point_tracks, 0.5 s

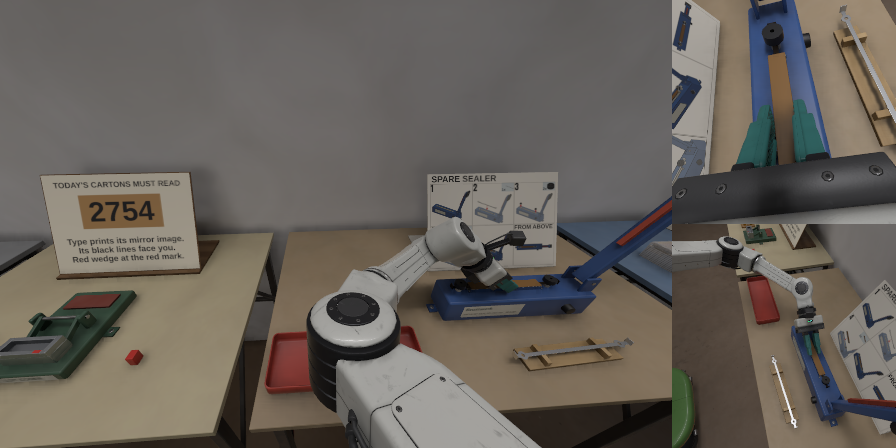R 417 142 552, 79 49 37, 5 55 -84, 22. Base. Camera 511, 0 -84 -54
0: (477.5, 259.6, 0.508)
1: (498.7, 274.4, 0.570)
2: (510.2, 287.3, 0.535)
base: (0.000, 0.000, 0.000)

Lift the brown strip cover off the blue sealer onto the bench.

0: (480.4, 254.1, 0.499)
1: (504.5, 272.9, 0.552)
2: (510.3, 279.1, 0.535)
